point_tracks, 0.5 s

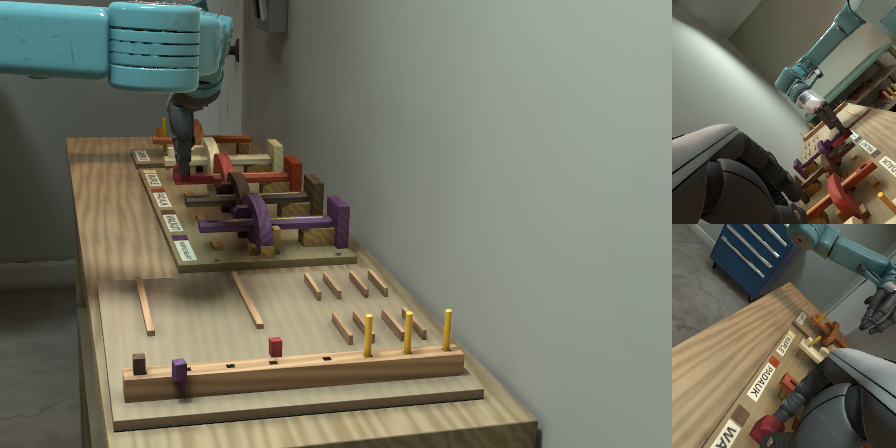R -224 -89 1423, -5 95 30, -26 -30 92, 2, tips 15 35 125, 15 60 126, 7 44 65. L -222 -240 1701, 16 96 -23, -33 27 90, 5, tips 16 -37 125, 21 -56 125, 4 -57 125. Base. Camera 424, 4 -96 -28
0: (182.0, 80.1, 1.387)
1: (182.6, 163.9, 1.413)
2: (180.8, 160.3, 1.433)
3: (0.015, 0.035, 0.125)
4: (0.015, 0.060, 0.126)
5: (0.007, 0.044, 0.065)
10: (198.8, 22.5, 1.728)
11: (205.9, 88.2, 1.712)
12: (209.0, 82.4, 1.689)
13: (0.016, -0.037, 0.125)
14: (0.021, -0.056, 0.125)
15: (0.004, -0.057, 0.125)
base: (0.000, 0.000, 0.000)

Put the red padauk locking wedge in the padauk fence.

0: (183.1, 71.7, 1.504)
1: (183.6, 149.1, 1.530)
2: (181.9, 146.2, 1.549)
3: (0.015, 0.043, 0.123)
4: (0.017, 0.052, 0.124)
10: (198.8, 22.4, 1.728)
11: (205.9, 88.1, 1.712)
12: (209.1, 82.2, 1.689)
13: (0.016, -0.036, 0.125)
15: (0.004, -0.058, 0.126)
